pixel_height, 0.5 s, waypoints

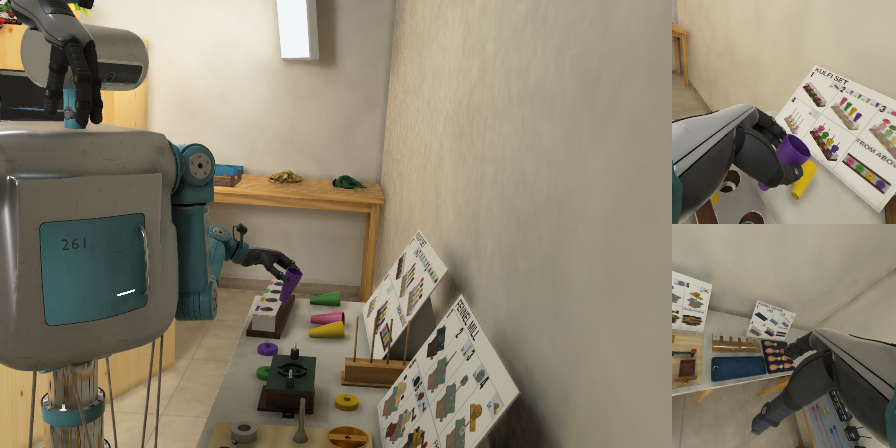R -323 51 784, 0 100 0, 71 0 -71, 96, tips 15 -12 123, 21 106 124, 4 106 125. L -87 510 1628, 76 48 -44, -48 -4 -88, 36, tips 15 -21 124, 21 -73 125, 4 -71 125. Base. Camera 662, 1 21 98, 100 -7 0

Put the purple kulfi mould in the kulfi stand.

R069108611 L265277149481520464486t501482496i500512497m500506498 B500500500
